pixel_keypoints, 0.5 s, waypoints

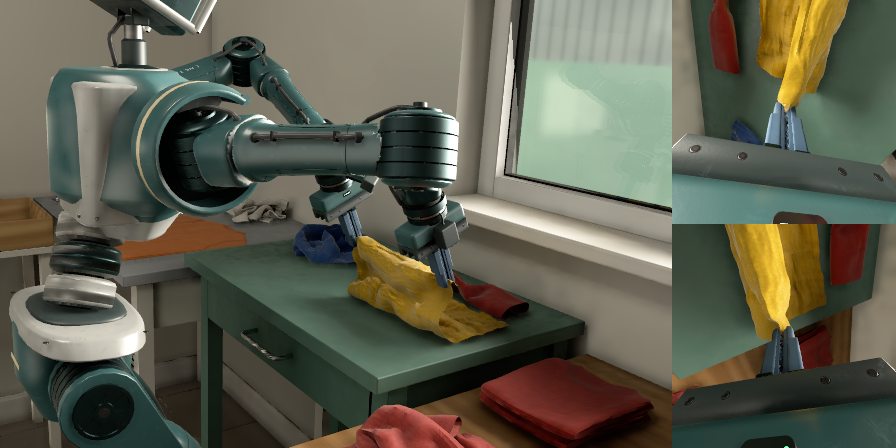R 180 90 1175, 29 85 44, 77 -48 41, 2. L 37 28 1385, 29 84 45, -77 48 -42, 2. Base. Camera 1291, 4 -97 -24

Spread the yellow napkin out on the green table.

R569525489580623487588616486 L481472490495556489501551488
